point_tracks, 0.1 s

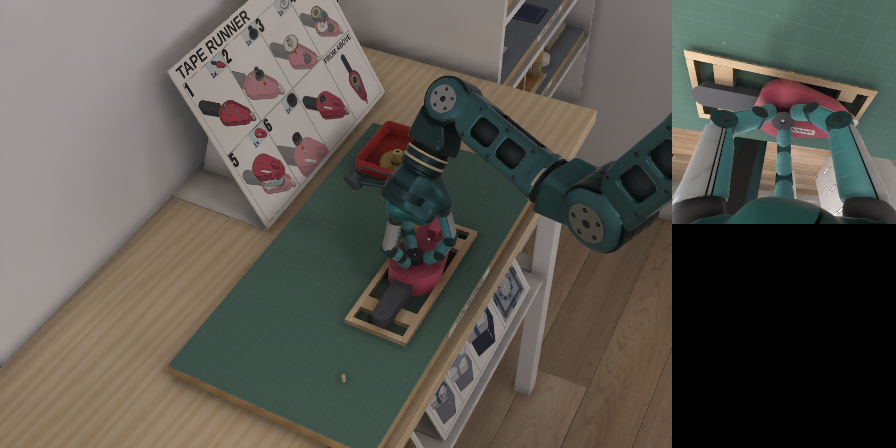R 115 42 1452, 4 73 68, 73 -48 48, 21, tips 0 -19 152, 15 9 152, -18 10 152. Camera 1098, -3 -73 -68
0: (415.1, 189.4, 1.371)
1: (403.5, 258.6, 1.443)
2: (423.3, 244.6, 1.462)
3: (0.000, -0.019, 0.152)
4: (0.015, 0.009, 0.152)
5: (-0.018, 0.010, 0.152)

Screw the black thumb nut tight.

0: (414.7, 189.9, 1.370)
1: (405.0, 253.8, 1.450)
2: (422.1, 249.8, 1.455)
3: (0.000, -0.006, 0.145)
4: (-0.002, -0.001, 0.141)
5: (0.000, 0.000, 0.141)
